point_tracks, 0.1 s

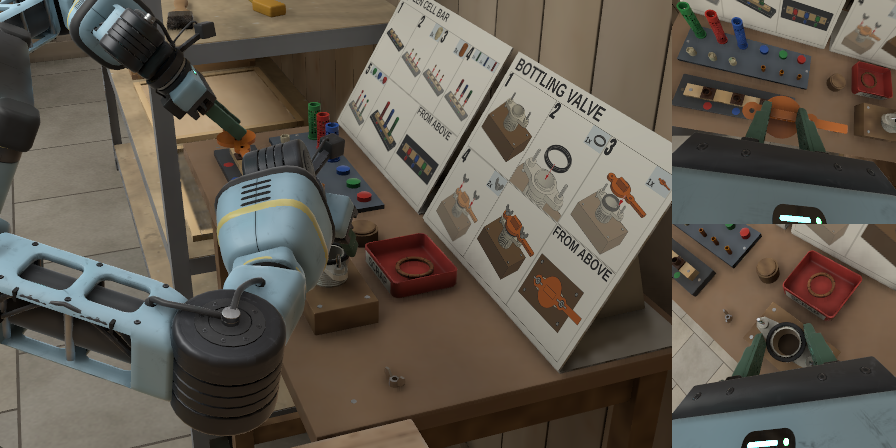R -10 26 1205, 26 39 88, 93 15 -34, 54. L -161 -154 1410, 65 54 53, 31 44 -84, 35. Base. Camera 691, -2 -88 -48
0: (301.5, 205.5, 1.099)
1: (302.5, 237.7, 1.217)
2: (353.3, 246.5, 1.192)
10: (176.2, 77.5, 1.347)
11: (236.9, 131.4, 1.387)
12: (229.4, 119.2, 1.433)
base: (0.000, 0.000, 0.000)

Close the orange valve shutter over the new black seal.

0: (301.5, 205.5, 1.099)
1: (297.4, 236.8, 1.220)
2: (358.5, 247.4, 1.190)
10: (176.2, 77.4, 1.347)
11: (234.6, 127.5, 1.401)
12: (231.7, 122.8, 1.419)
